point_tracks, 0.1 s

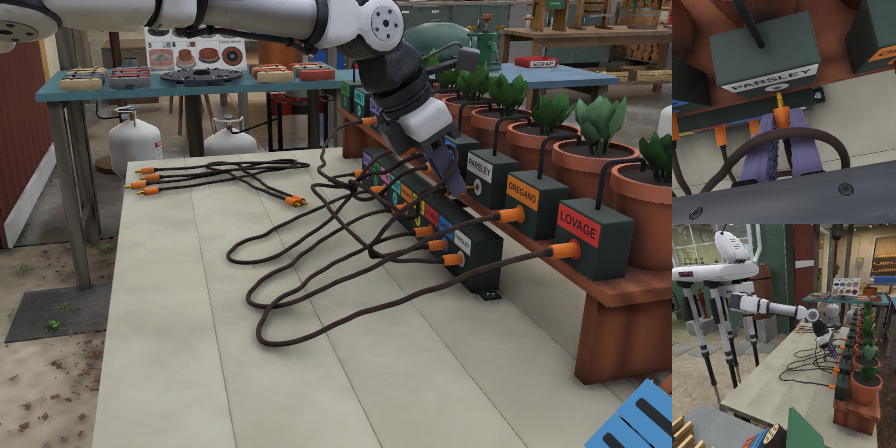R 148 -52 818, 50 75 43, 25 34 -90, 12. Base. Camera 388, 0 -93 -36
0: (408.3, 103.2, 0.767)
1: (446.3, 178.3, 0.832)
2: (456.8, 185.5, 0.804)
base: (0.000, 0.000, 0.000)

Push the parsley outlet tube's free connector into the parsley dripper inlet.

0: (416.7, 102.5, 0.770)
1: (455.7, 178.9, 0.830)
2: (462.4, 183.4, 0.812)
